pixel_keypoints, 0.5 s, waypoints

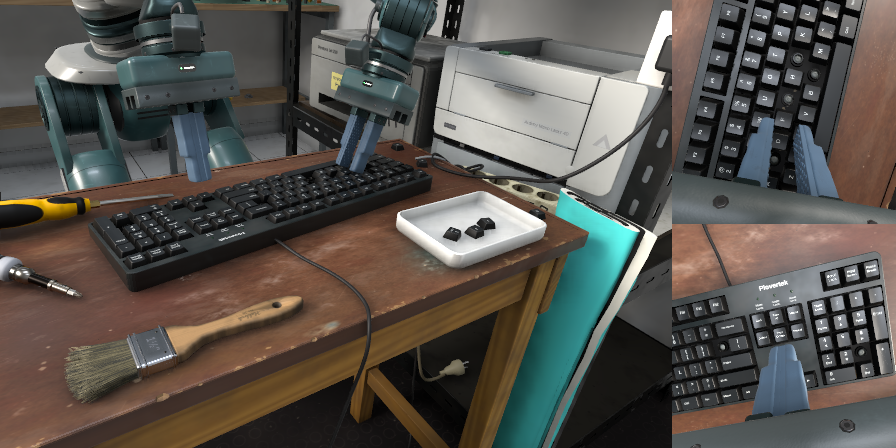R -153 -60 531, 12 95 27, -76 27 -59, 0. L 23 -91 687, -35 91 21, -65 -39 65, 20. Base. Camera 289, 7 -87 -49

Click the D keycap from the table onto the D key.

R340250500 L545278496506394494523405498 B500500500
